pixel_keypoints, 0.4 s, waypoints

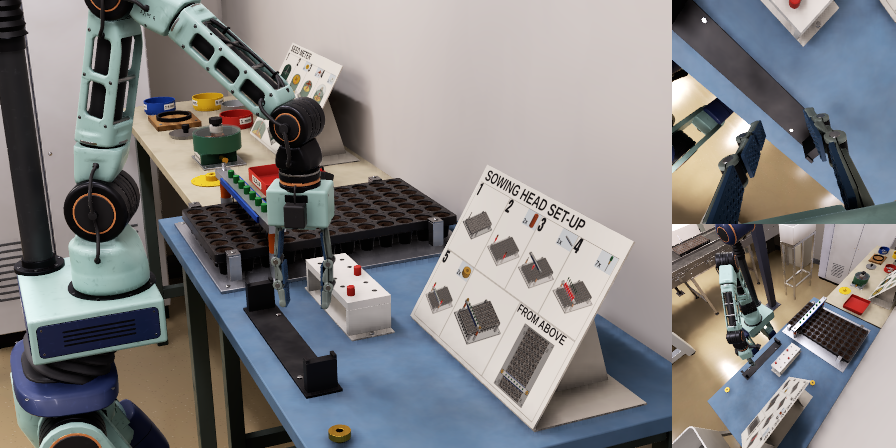R -50 110 1626, 3 94 35, 98 4 -18, 54. Base. Camera 1656, -4 -94 -34

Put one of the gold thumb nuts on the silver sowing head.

R484566417465674424511684415 B500500500
